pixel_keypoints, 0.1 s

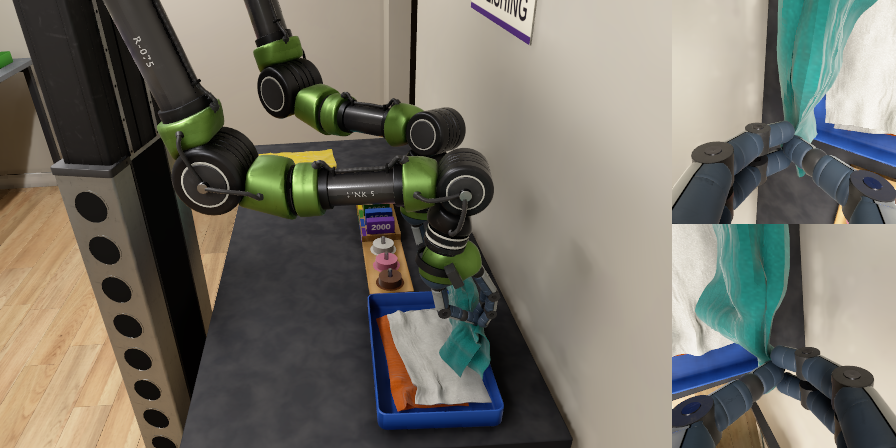R 221 140 848, 50 74 45, 87 -45 -22, 0, tips 0 -9 143, 12 -1 146, -12 1 145. L 212 47 1009, 50 74 45, -87 45 22, 0, tips 0 8 144, 12 -1 146, -12 -1 146. Base. Camera 737, -5 -86 -50

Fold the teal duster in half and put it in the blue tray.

R611570511634655511646648511t500524486i500480488m500480488 L587479510609555510619548510t500473483i500522487m500522488 B500500500
